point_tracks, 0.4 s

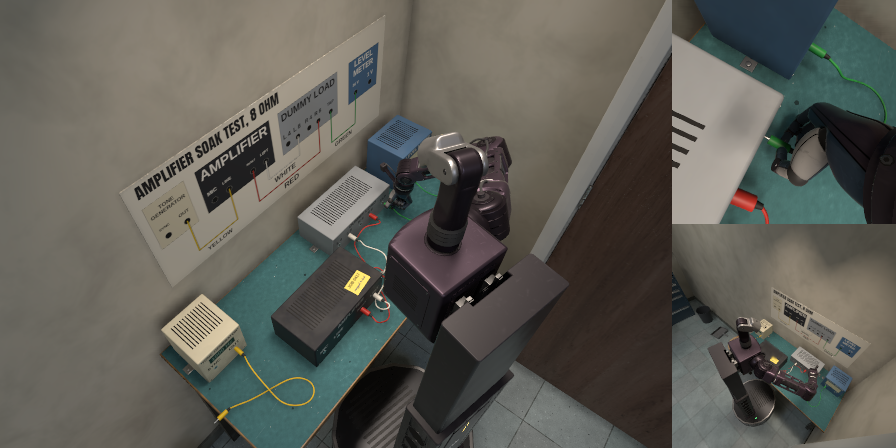R 178 -52 1571, -51 71 49, 60 -11 79, 1, tips 14 29 90, 16 47 91, 6 38 53, -9 36 47, -18 35 43. Base. Camera 1234, -2 -63 -78
0: (408.2, 180.8, 1.513)
1: (386.0, 207.9, 1.563)
2: (389.2, 207.4, 1.579)
3: (0.014, 0.029, 0.090)
4: (0.016, 0.047, 0.091)
5: (0.006, 0.038, 0.053)
6: (-0.009, 0.036, 0.047)
7: (-0.018, 0.035, 0.043)
base: (0.000, 0.000, 0.000)

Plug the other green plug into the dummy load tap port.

0: (404.0, 178.6, 1.517)
1: (381.9, 205.7, 1.567)
2: (385.0, 205.2, 1.583)
3: (0.018, 0.048, 0.079)
4: (0.020, 0.029, 0.078)
5: (0.006, 0.038, 0.052)
6: (-0.009, 0.035, 0.047)
7: (-0.018, 0.035, 0.042)
